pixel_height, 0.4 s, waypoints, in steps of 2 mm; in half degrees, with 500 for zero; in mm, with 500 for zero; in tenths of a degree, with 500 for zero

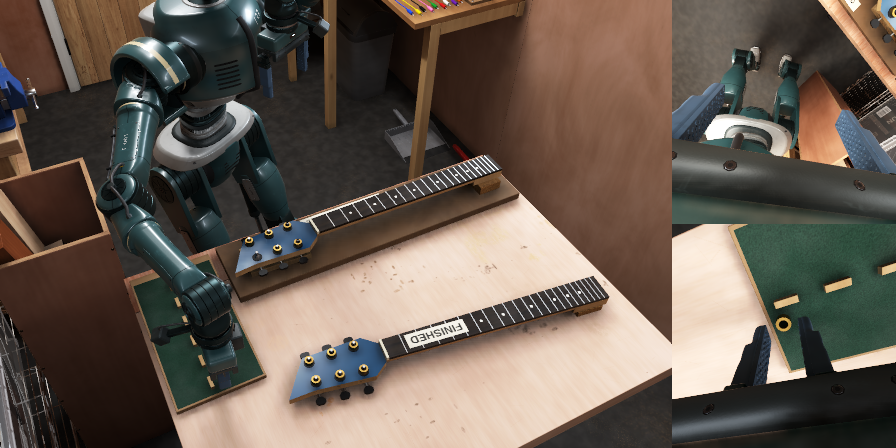R -201 1032 629, -1 100 0, -36 0 93, 29. L -104 791 1193, 0 100 0, -55 0 -83, 110. Base. Camera 2036, 0 72 70, 100 0 0

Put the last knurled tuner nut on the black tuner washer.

R223379492 B500500500
